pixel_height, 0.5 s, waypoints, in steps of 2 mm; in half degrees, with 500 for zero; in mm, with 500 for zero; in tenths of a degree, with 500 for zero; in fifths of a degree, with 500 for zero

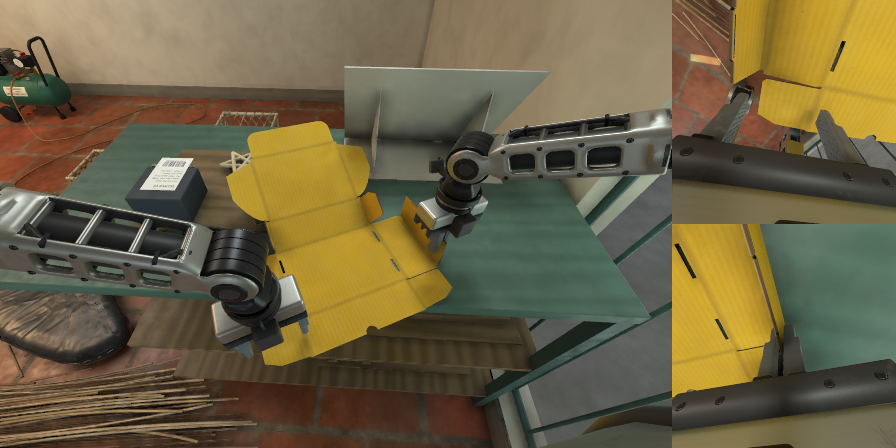R 200 470 357, 0 100 -1, 92 0 39, 2. L -95 467 174, 5 100 2, 92 -5 39, 80. Base. Head -12 49. Camera 1330, 0 75 66, 100 0 0

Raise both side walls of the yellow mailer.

R453236430500498500498 L304327432501497500500 B499500500
